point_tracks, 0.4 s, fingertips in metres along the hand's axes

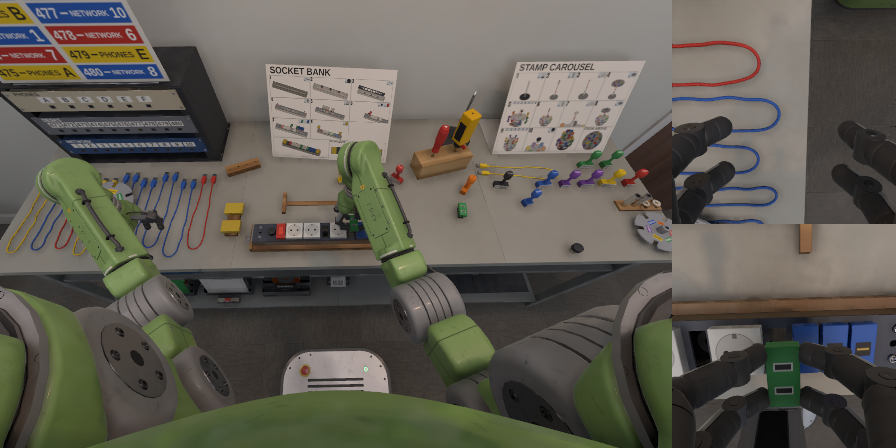R 51 -6 799, 1 49 87, 100 -2 0, 18, tips 18 -18 145, 18 16 145, -18 17 146, -18 -17 146. L -499 45 745, 0 49 87, -1 87 -49, 74, tips 18 45 146, 18 -45 147, -18 -45 147, -18 45 147. Base. Camera 797, 0 -49 -87
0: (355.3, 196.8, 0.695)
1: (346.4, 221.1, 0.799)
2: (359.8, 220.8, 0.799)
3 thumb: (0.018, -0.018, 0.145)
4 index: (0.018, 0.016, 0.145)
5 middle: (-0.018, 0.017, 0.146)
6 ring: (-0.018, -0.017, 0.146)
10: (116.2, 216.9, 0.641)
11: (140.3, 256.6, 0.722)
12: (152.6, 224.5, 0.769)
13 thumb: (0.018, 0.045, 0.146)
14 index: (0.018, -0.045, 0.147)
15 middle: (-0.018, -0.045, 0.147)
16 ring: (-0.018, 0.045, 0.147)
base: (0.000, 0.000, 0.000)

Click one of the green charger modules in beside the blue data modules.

0: (353.0, 201.8, 0.714)
1: (346.7, 224.7, 0.819)
2: (354.6, 224.5, 0.819)
3 thumb: (0.018, -0.004, 0.139)
4 index: (0.018, -0.005, 0.136)
5 middle: (-0.018, -0.006, 0.135)
6 ring: (-0.018, 0.007, 0.135)
10: (116.3, 216.9, 0.640)
11: (140.4, 256.6, 0.721)
12: (152.7, 224.6, 0.768)
14 index: (0.018, -0.044, 0.146)
